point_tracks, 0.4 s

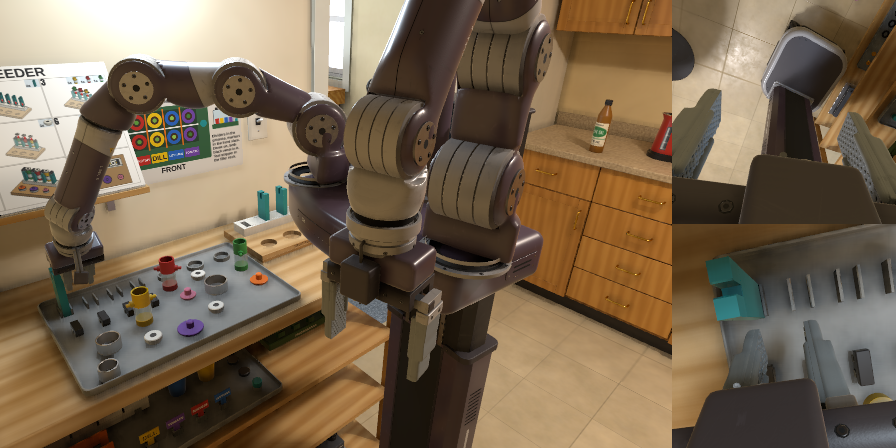R -559 120 1010, -32 64 70, 75 -28 60, 31. L 41 127 496, -2 90 43, -79 -28 54, 94. Base. Camera 1538, 3 -91 -42
0: (73.5, 244.6, 0.926)
1: (64.4, 282.4, 0.995)
2: (90.1, 274.2, 1.025)
10: (380.9, 241.8, 0.445)
11: (331.4, 320.8, 0.527)
12: (421.4, 365.2, 0.465)
base: (0.000, 0.000, 0.000)

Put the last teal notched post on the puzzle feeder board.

0: (55.1, 253.3, 0.904)
1: (46.4, 291.5, 0.971)
2: (73.2, 282.9, 1.003)
10: (381.4, 241.8, 0.445)
11: (331.8, 320.8, 0.527)
12: (421.9, 365.2, 0.465)
